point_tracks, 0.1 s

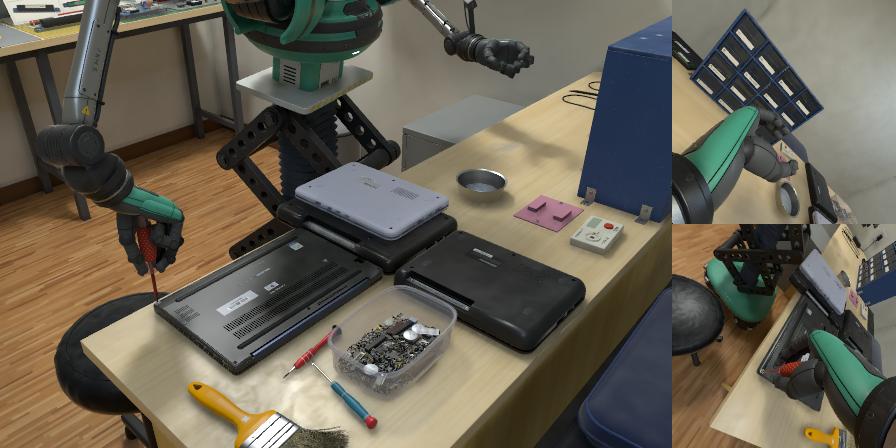R -268 57 881, -4 93 36, 67 -24 70, 10, tips 16 32 124, 24 58 126, 6 56 125, -10 43 56, -22 42 51. L 373 -357 1317, -19 52 -83, -98 -5 20, 42, tips 15 -18 124, 23 -75 126, 6 -75 125, -10 -40 66, -21 -39 60. Base. Camera 584, -2 -86 -51
0: (144.7, 183.6, 0.838)
1: (141.8, 265.2, 0.871)
2: (160.0, 259.3, 0.891)
3: (0.016, 0.032, 0.124)
4: (0.024, 0.058, 0.126)
5: (0.006, 0.056, 0.125)
6: (-0.010, 0.043, 0.056)
7: (-0.022, 0.042, 0.051)
10: (504.2, 43.9, 1.416)
11: (491.7, 59.2, 1.323)
12: (521.0, 59.2, 1.311)
13: (0.015, -0.018, 0.124)
14: (0.023, -0.075, 0.126)
15: (0.006, -0.075, 0.125)
16: (-0.010, -0.040, 0.066)
17: (-0.021, -0.039, 0.060)
base: (0.000, 0.000, 0.000)

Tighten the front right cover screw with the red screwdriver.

0: (145.8, 185.2, 0.837)
1: (143.6, 265.1, 0.875)
2: (157.1, 261.8, 0.888)
3: (0.017, 0.049, 0.119)
4: (0.022, 0.049, 0.122)
5: (0.006, 0.053, 0.124)
6: (-0.010, 0.044, 0.056)
7: (-0.021, 0.042, 0.050)
10: (504.2, 43.9, 1.416)
11: (491.7, 59.2, 1.323)
12: (521.1, 59.3, 1.311)
13: (0.015, -0.018, 0.125)
16: (-0.010, -0.041, 0.066)
